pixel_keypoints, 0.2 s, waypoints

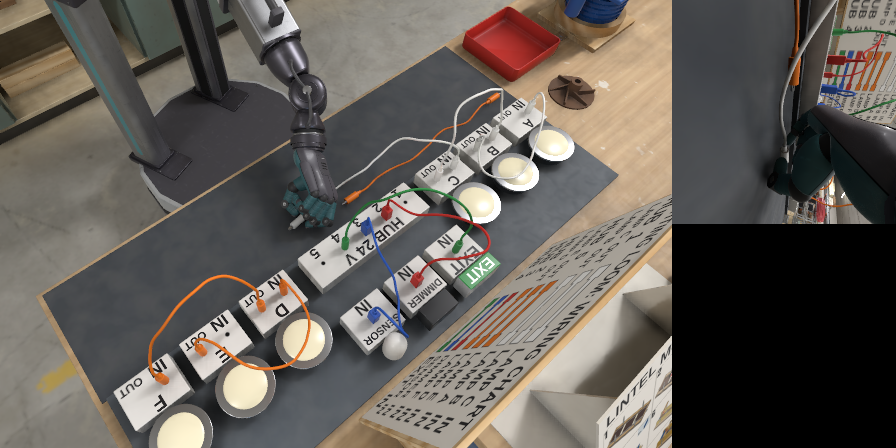R -71 -2 879, -54 80 25, 73 60 -33, 8, tips 17 29 104, 18 67 105, 6 37 86, -8 31 78, -18 32 70. Base. Camera 769, 1 -49 -87

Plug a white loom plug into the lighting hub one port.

R496417501457493499465502502t500505500i501495499m500500500r500499499l500500501 B500500500
